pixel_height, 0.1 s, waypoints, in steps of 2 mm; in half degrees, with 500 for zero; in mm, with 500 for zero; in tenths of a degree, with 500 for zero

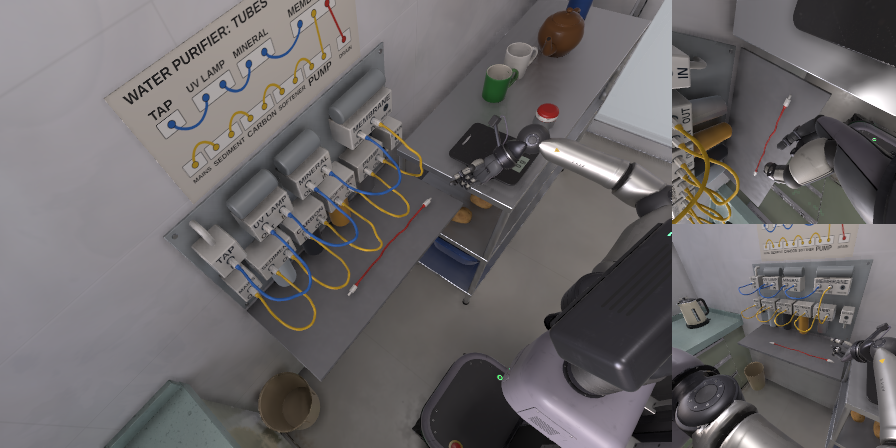R 194 814 602, -94 4 -33, -3 98 22, 12, tips 12 22 104, 13 57 105, 5 37 62, -9 34 55. Base. Camera 1786, -13 85 51, 99 15 0

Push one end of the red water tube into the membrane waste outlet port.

R442204473541470507500t500500500i500500500m500500500r500500501 B500500500
